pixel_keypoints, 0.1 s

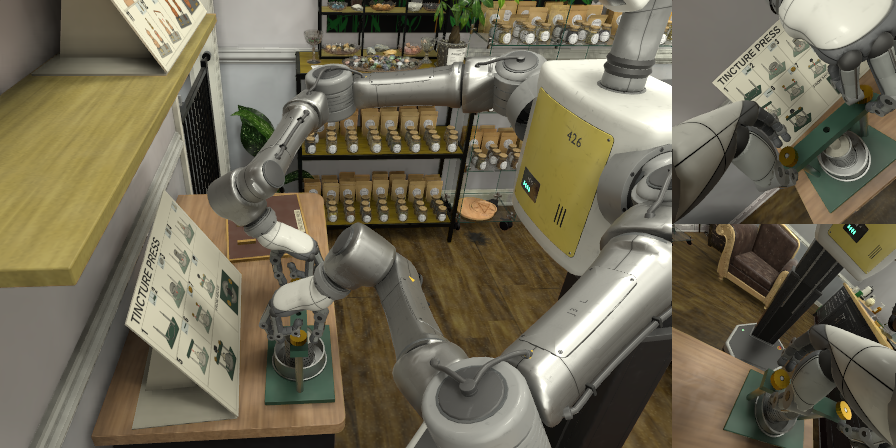R -78 114 1034, -2 84 55, 100 5 -4, 43, tips 14 21 134, 25 80 135, 7 80 136, -11 44 71. L -69 198 909, -1 82 57, 100 6 -7, 43, tips 14 -21 134, 26 -80 135, 7 -80 135, -11 -43 71. Base. Camera 1600, 2 -83 -56

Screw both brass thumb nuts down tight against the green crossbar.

R460511499446586492476578510t500500500r500500500 L459588503478659511443669491t500500500i500500500r500500500 B500500500
